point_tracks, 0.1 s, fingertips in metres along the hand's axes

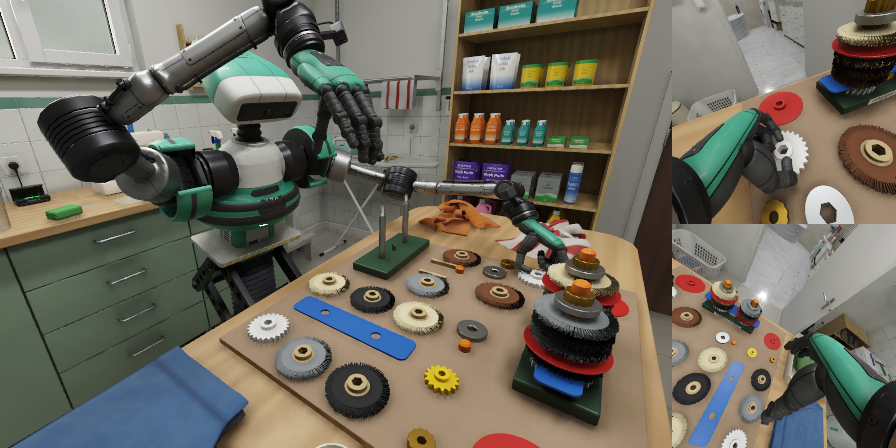R 11 -108 479, 3 94 35, 71 22 -66, 96, tips 15 -12 123, 21 106 124, 4 106 125, -13 107 122, -28 104 102. L 460 124 750, -24 97 1, -77 -19 61, 15, tips 17 -25 106, 18 -66 107, 6 -44 73, -10 -40 64, -21 -39 58. Base. Camera 413, -3 -94 -35
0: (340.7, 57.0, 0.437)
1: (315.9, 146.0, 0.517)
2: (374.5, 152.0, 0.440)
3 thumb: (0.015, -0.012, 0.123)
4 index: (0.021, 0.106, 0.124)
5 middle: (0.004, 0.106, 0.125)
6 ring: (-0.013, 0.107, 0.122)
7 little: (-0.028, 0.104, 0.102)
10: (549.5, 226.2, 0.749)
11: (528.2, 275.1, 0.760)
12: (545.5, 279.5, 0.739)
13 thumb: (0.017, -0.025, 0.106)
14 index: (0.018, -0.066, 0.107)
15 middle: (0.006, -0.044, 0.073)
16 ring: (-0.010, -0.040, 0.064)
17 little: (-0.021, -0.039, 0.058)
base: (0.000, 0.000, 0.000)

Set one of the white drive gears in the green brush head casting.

0: (340.7, 57.1, 0.437)
1: (315.9, 146.1, 0.517)
2: (374.4, 152.1, 0.440)
10: (550.0, 221.0, 0.745)
11: (532.2, 271.1, 0.752)
12: (542.3, 273.6, 0.739)
13 thumb: (0.017, -0.033, 0.104)
14 index: (0.019, -0.058, 0.105)
15 middle: (0.006, -0.044, 0.070)
16 ring: (-0.010, -0.040, 0.061)
17 little: (-0.020, -0.040, 0.055)
